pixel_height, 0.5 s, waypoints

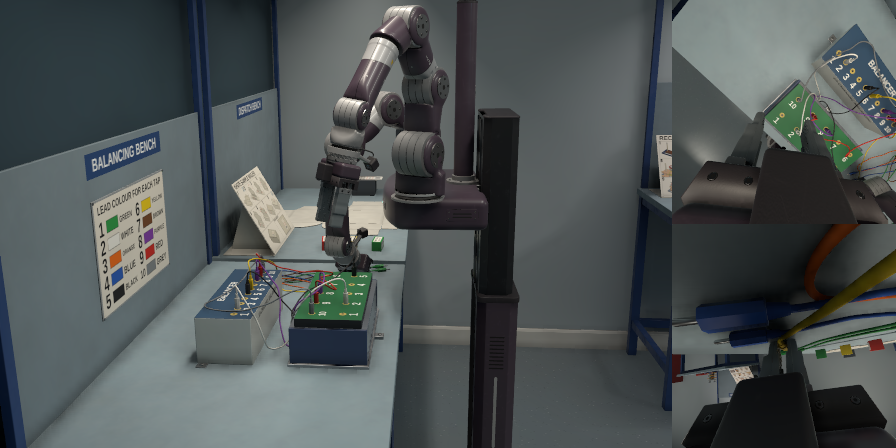R 75 677 2066, 36 63 69, -89 0 46, 11. L -21 357 1484, -23 97 -11, -48 -1 88, 50. Base. Camera 696, 0 24 97, 100 2 0

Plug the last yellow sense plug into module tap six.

R364272031498502501489 L328218338 B500500500
